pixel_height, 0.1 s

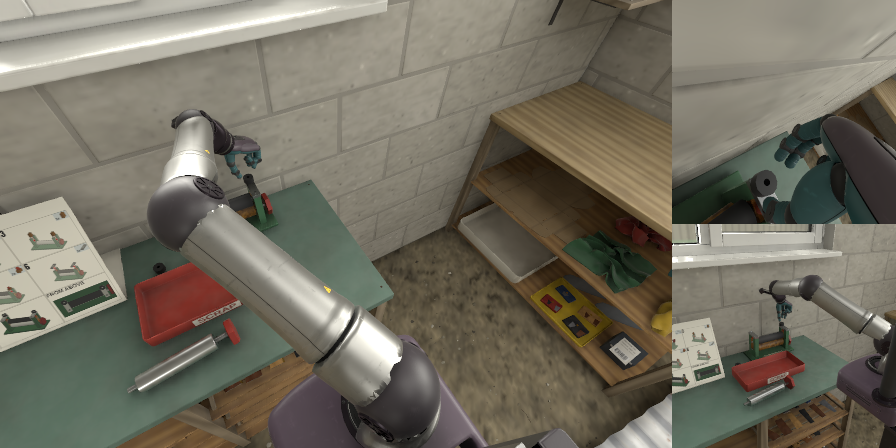R -258 613 699, 0 100 0, 50 0 87, 38, tips 15 20 124, 23 73 125, 7 74 125, -10 40 66, -21 39 60. Base. Camera 803, 0 78 63, 100 0 0

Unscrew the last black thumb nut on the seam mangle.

R245170183t500500500i500500500m500500500r500500500l500501499 B500500500
